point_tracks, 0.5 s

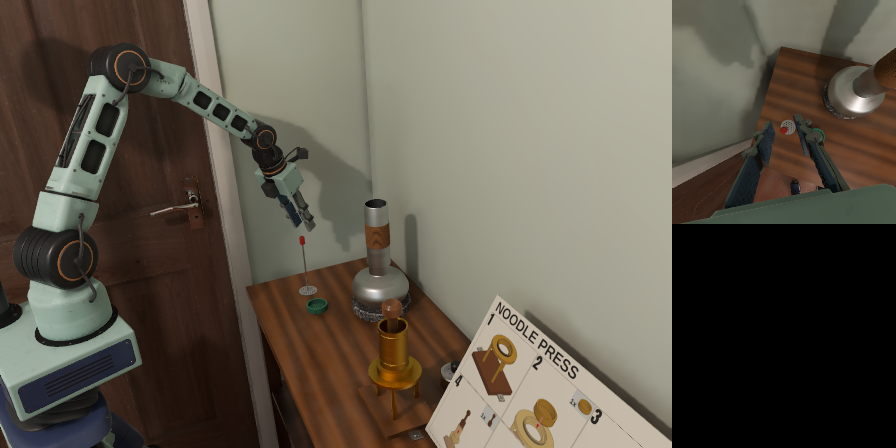R -88 -8 1585, 32 69 65, 76 21 -61, 36. Camera 876, -8 -90 -43
0: (283.4, 185.7, 1.508)
1: (293.2, 217.5, 1.603)
2: (309.1, 222.1, 1.568)

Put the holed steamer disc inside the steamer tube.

0: (283.3, 189.0, 1.512)
1: (293.0, 220.4, 1.607)
2: (308.9, 225.1, 1.572)
